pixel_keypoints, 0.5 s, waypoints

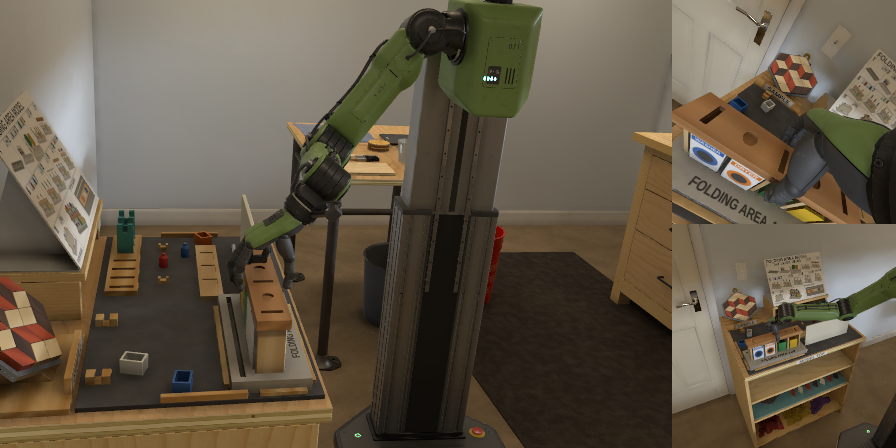R -132 106 1335, -10 93 34, -97 -1 -24, 71, tips 16 3 125, 24 90 126, 7 90 125, -10 40 66. Base. Camera 701, 8 -94 -34

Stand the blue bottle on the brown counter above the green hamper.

R432477495450570495404570495t501501500i500499500m500500500r500500500 B500500500
